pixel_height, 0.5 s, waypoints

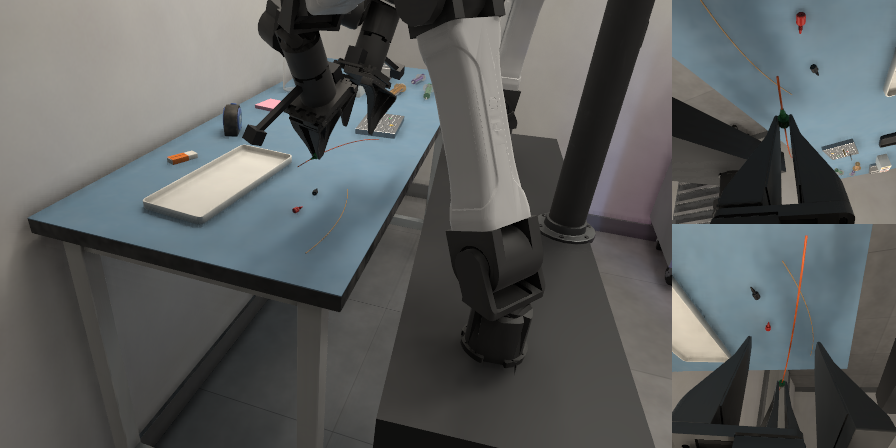R 55 308 923, -29 89 -35, 80 3 -60, 54. L -19 321 811, 25 86 45, -80 -8 60, 9. Camera 442, 2 49 87, 100 -4 0

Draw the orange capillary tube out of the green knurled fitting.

R358124132500501500478 L316151121500500500491
